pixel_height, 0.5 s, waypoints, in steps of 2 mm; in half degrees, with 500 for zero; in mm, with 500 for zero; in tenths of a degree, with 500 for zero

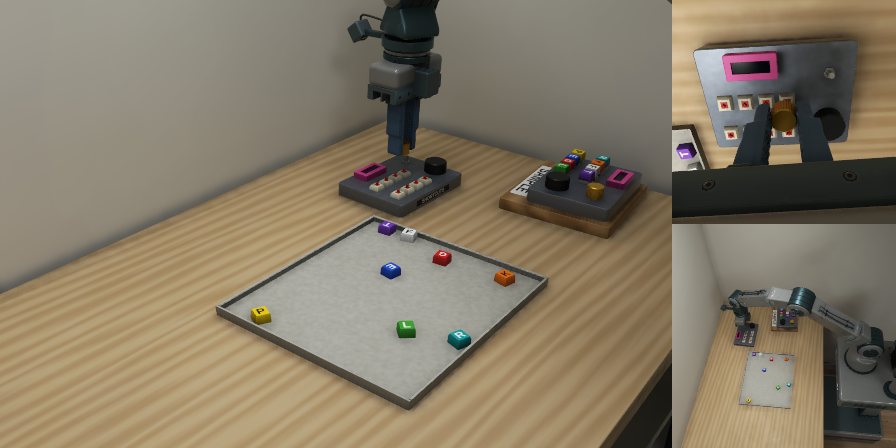R 102 429 1098, 0 100 -1, 62 1 78, 21. Base. Camera 1318, 1 45 89, 100 -2 0

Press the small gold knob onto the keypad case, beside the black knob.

R406140437501501501480 B500500500
